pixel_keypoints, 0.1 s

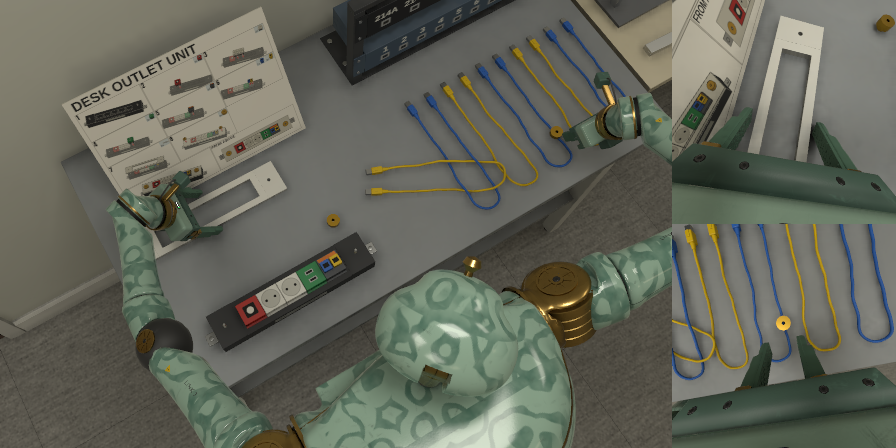R 505 -194 1492, -18 0 98, 86 -48 16, 36. L -276 -25 1511, 51 -2 86, 50 82 -28, 85. Base. Camera 1430, -1 -33 -94

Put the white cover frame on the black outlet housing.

R770349500 L330481500378504503362458498 B500500500
